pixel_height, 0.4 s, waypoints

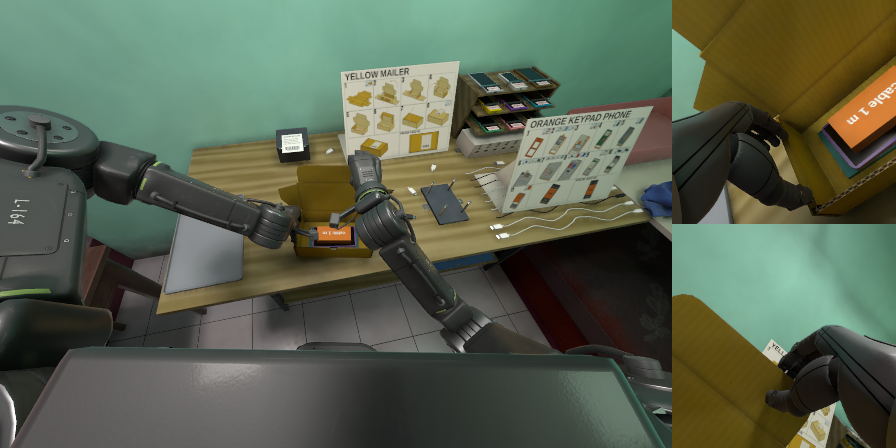R 41 381 398, -9 70 71, -9 -72 69, 15, tips 13 26 105, 17 54 105, 3 53 105, -10 54 102, -23 55 92. L -110 533 324, 0 100 1, -1 1 -100, 56, tips 13 -5 105, 17 -73 106, 3 -74 105, -10 -74 102, -23 -76 91. Base. Head 1 57. Camera 611, 0 84 54, 100 0 0

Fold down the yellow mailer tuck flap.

R352169230500500500491t500503500i500497500m500492500r500492500l500490500 L295230073501500500501t498501500i500501500m499501500r500500500l500500500 B500500500 E499500
